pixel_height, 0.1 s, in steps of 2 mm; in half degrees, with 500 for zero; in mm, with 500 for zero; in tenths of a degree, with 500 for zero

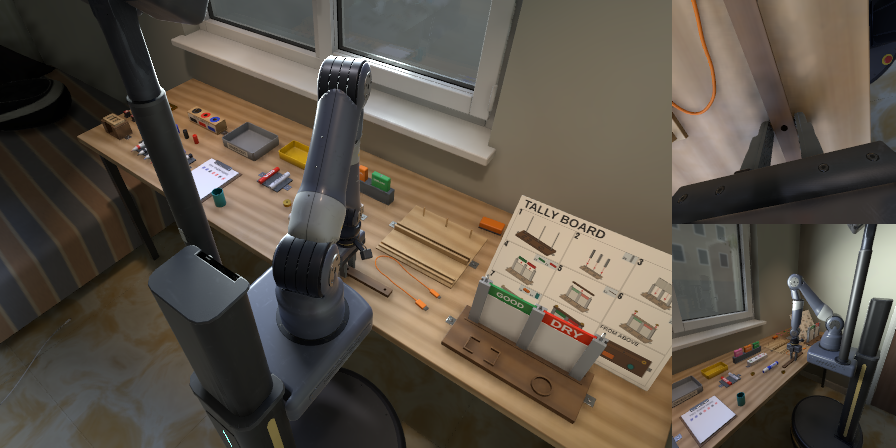R -3 1000 818, 0 100 0, -60 0 -80, 29. Base. Camera 1792, -3 71 71, 100 4 0

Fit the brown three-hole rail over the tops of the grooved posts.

R347268396500500500471 B500500500
